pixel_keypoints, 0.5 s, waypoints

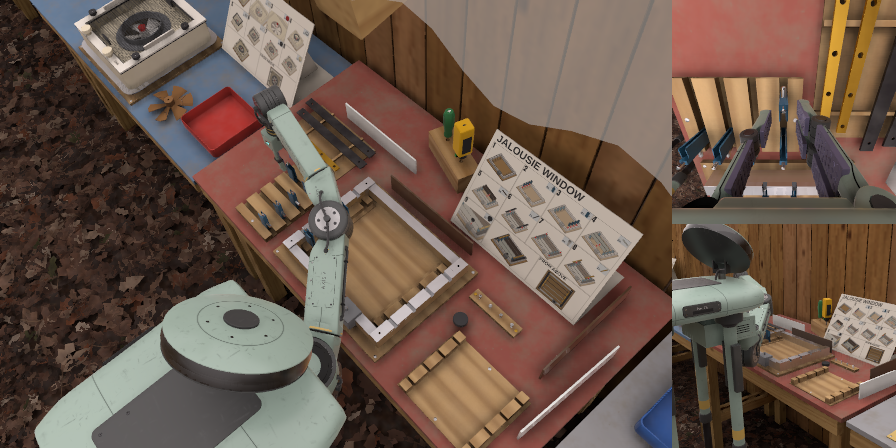R -135 -180 1810, 13 52 84, 77 -59 25, 30. Base. Camera 1520, -12 -52 -85

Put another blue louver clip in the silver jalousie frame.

R445376516447422515461407515
